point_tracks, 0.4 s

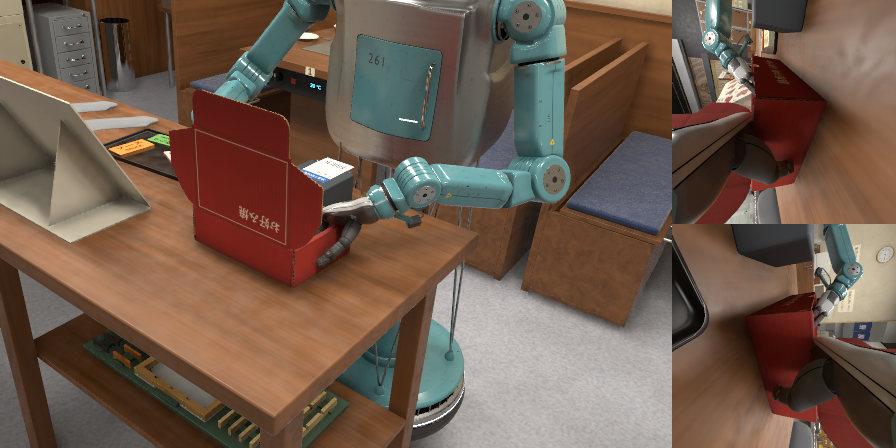R -234 -15 1235, -35 92 -16, 84 24 -48, 4, tips 13 41 123, 21 61 124, 5 60 126. L -28 65 1114, -45 89 -13, 84 37 -39, 5, tips 12 -44 123, 21 -63 124, 5 -65 126. Base. Camera 630, 6 -87 -48
0: (240.4, 161.0, 1.254)
1: (213.3, 214.1, 1.241)
2: (222.5, 216.9, 1.229)
3: (0.013, 0.041, 0.123)
4: (0.021, 0.061, 0.124)
5: (0.005, 0.060, 0.126)
10: (348.9, 200.5, 1.130)
11: (325.1, 261.9, 1.110)
12: (313.7, 256.6, 1.119)
13: (0.012, -0.044, 0.123)
14: (0.021, -0.063, 0.124)
15: (0.005, -0.065, 0.126)
base: (0.000, 0.000, 0.000)

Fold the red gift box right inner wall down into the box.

0: (239.4, 161.4, 1.257)
1: (212.9, 214.5, 1.241)
2: (220.5, 216.8, 1.231)
3: (0.014, 0.050, 0.119)
4: (0.020, 0.055, 0.122)
5: (0.005, 0.053, 0.123)
10: (347.9, 198.3, 1.142)
11: (323.9, 258.7, 1.122)
12: (314.6, 254.5, 1.129)
13: (0.014, -0.056, 0.118)
14: (0.021, -0.058, 0.123)
15: (0.005, -0.057, 0.123)
